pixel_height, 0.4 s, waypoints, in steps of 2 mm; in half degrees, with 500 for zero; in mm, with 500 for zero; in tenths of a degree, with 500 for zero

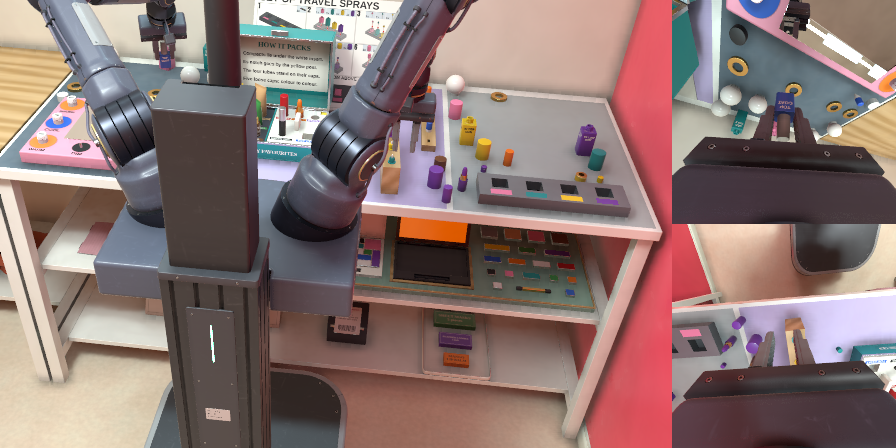R 186 823 1373, 0 100 0, -100 0 9, 26. L -403 809 1756, -11 91 39, -96 0 -28, 26. Base. Camera 1749, 3 61 80, 100 -5 0

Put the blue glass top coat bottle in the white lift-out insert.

R403144463 L212060480499516500494 B500500500
